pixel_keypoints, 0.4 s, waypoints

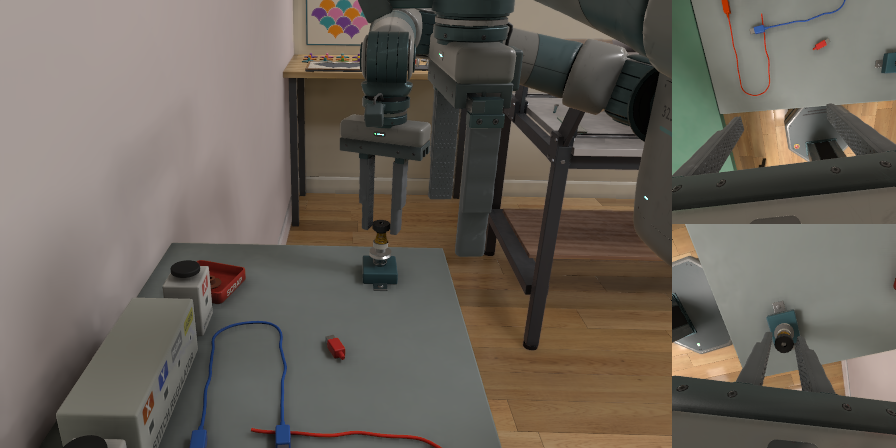R 73 -2 970, 0 92 40, -91 -17 37, 36. L 117 -12 600, -1 92 40, -3 -40 91, 128. Camera 483, 1 -92 -40

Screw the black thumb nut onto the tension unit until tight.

R547389500548503494541491506 L627300500
